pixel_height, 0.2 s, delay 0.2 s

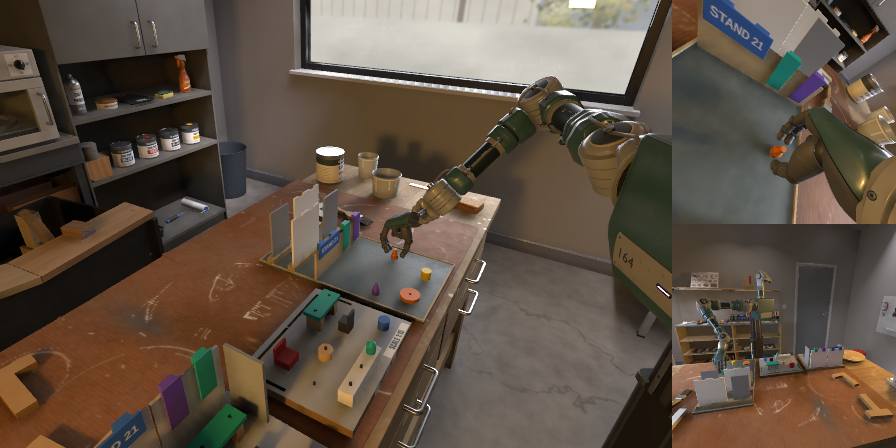R 184 618 967, 0 100 0, -77 0 64, 32, tips 15 23 125, 24 70 126, 7 70 125, -10 40 66, -22 39 60. Base. Camera 656, 1 49 87, 100 -2 0

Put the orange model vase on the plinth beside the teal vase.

R394252030500500500499t500502500i500498500m500499500r500500499l500500500 B500500500
